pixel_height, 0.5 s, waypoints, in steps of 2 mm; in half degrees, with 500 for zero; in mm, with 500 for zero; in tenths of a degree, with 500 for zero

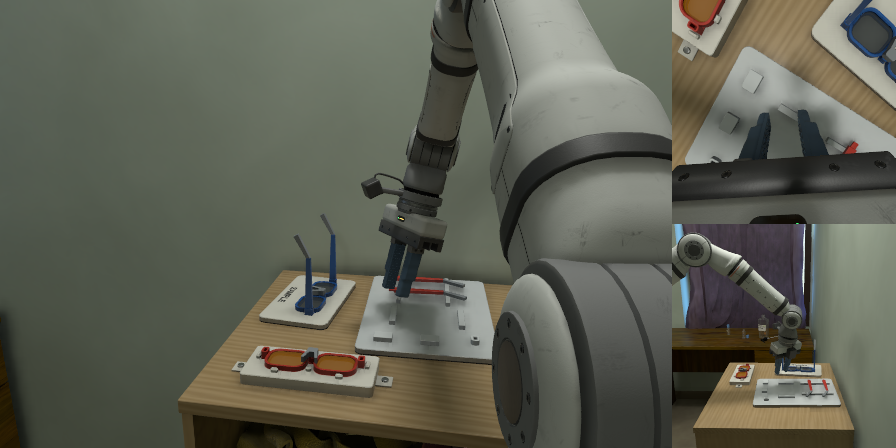R 95 337 825, -24 96 -13, -45 0 89, 30. Base. Camera 1310, 0 27 96, 100 0 0

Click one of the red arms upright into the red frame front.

R439264488498569522500
